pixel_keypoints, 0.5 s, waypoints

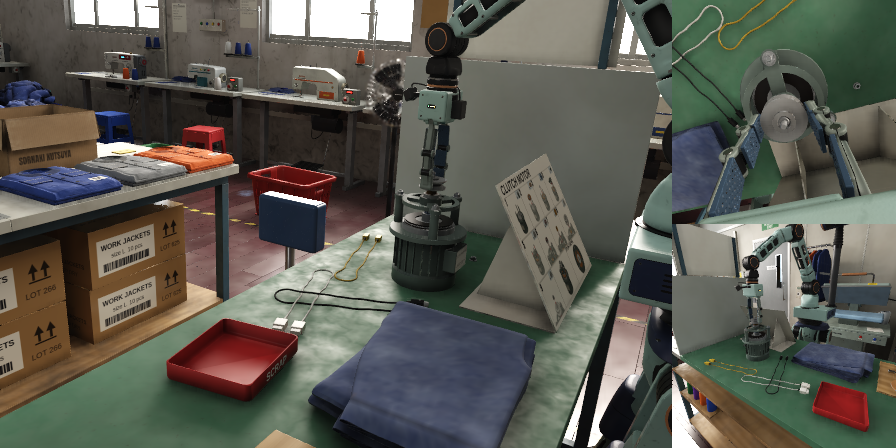R 209 -102 1267, -5 95 31, 52 -24 82, 57. Base. Camera 520, 5 -95 -31

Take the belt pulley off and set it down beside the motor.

R604304504593391507604385501 B500500500
